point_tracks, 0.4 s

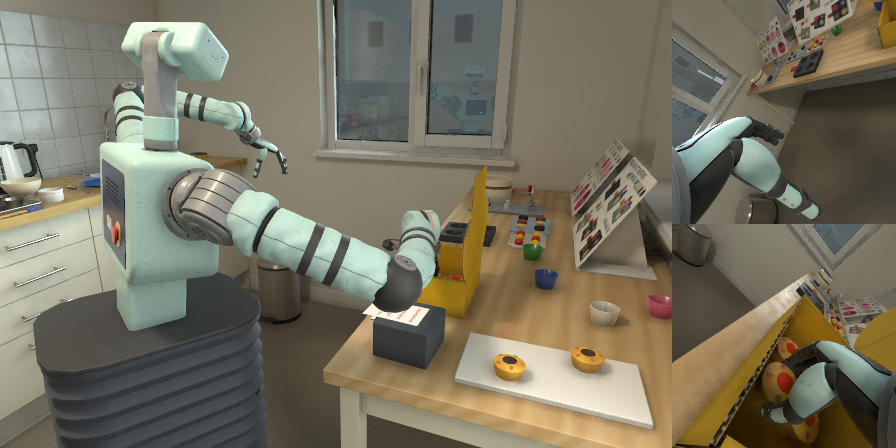R 224 150 1146, 2 96 29, 50 -26 83, 39, tips 12 12 104, 18 64 105, 4 63 105. L -202 -158 1435, 2 96 29, -83 18 -53, 81, tips 13 10 103, 18 -89 104, 3 -90 105. Base. Camera 515, -2 -96 -29
0: (427.7, 237.8, 1.111)
1: (421.6, 288.3, 1.122)
2: (429.6, 279.5, 1.170)
3: (0.012, 0.012, 0.104)
4: (0.018, 0.064, 0.105)
5: (0.004, 0.063, 0.105)
10: (267.2, 132.5, 1.400)
11: (254.6, 173.8, 1.408)
12: (284.0, 169.9, 1.462)
13: (0.013, 0.010, 0.103)
14: (0.018, -0.089, 0.104)
15: (0.003, -0.090, 0.105)
base: (0.000, 0.000, 0.000)

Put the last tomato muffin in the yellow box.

0: (427.2, 244.5, 1.115)
1: (421.6, 294.4, 1.128)
2: (429.0, 285.9, 1.173)
3: (0.013, 0.016, 0.104)
4: (0.018, 0.062, 0.105)
5: (0.004, 0.061, 0.104)
10: (267.2, 132.5, 1.400)
11: (254.5, 173.8, 1.408)
12: (283.9, 169.9, 1.462)
